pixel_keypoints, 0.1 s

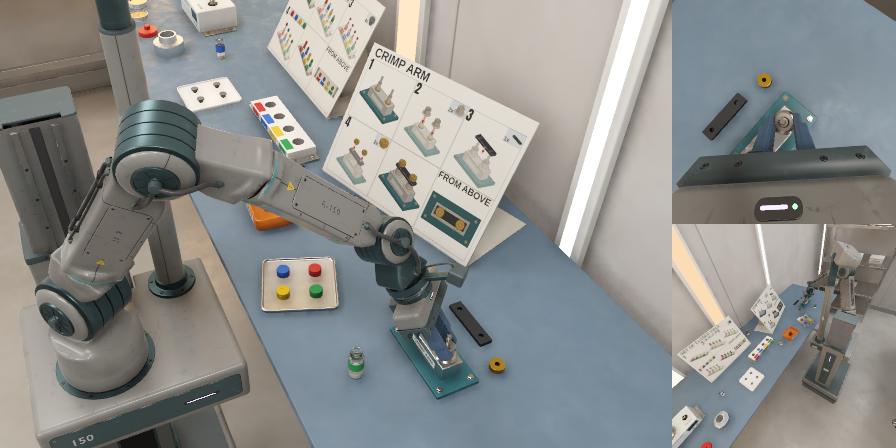R 175 193 1100, 48 76 44, -34 62 -71, 24. Base. Camera 929, 0 -76 -65

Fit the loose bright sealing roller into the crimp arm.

R576599501610668498606691504 B500500500
